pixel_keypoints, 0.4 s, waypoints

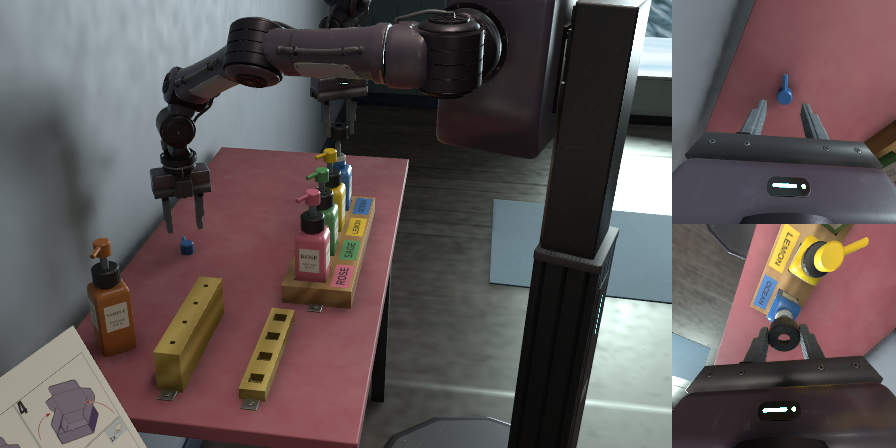R 5 -201 1622, -1 89 45, -91 18 -38, 43. L -307 0 1543, -1 89 45, 94 -14 30, 49. Base. Camera 762, 1 -89 -45

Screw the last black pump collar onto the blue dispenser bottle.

R502293508511372506490377509 L344417500366495500332502500 B500500500
